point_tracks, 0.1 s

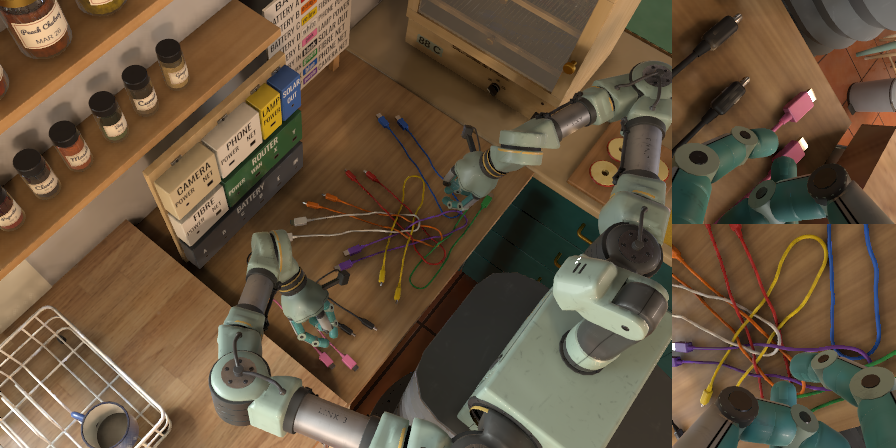R 236 -67 1405, -44 31 84, 87 39 30, 21, tips 0 28 102, 12 7 147, -12 7 147. L -12 229 1326, 45 75 49, 56 18 -81, 21, tips 0 -28 101, 12 -7 147, -12 -7 147. Base. Camera 1333, 2 -45 -89
0: (480.4, 170.4, 1.303)
1: (437.6, 187.9, 1.398)
2: (453.2, 195.7, 1.411)
3: (0.000, 0.028, 0.102)
4: (0.012, 0.007, 0.147)
5: (-0.012, 0.007, 0.147)
10: (300.6, 295.3, 1.268)
11: (334.6, 339.9, 1.310)
12: (323.4, 333.4, 1.343)
13: (0.000, -0.028, 0.101)
14: (0.012, -0.007, 0.147)
15: (-0.012, -0.007, 0.147)
base: (0.000, 0.000, 0.000)

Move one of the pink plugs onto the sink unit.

0: (480.4, 170.4, 1.304)
1: (437.7, 187.9, 1.399)
2: (453.1, 195.6, 1.411)
3: (0.000, 0.028, 0.101)
4: (0.012, 0.006, 0.147)
5: (-0.012, 0.006, 0.147)
10: (300.4, 295.3, 1.268)
11: (335.3, 340.3, 1.308)
12: (322.5, 332.9, 1.345)
13: (0.000, -0.028, 0.102)
14: (0.019, -0.011, 0.147)
15: (-0.019, -0.011, 0.147)
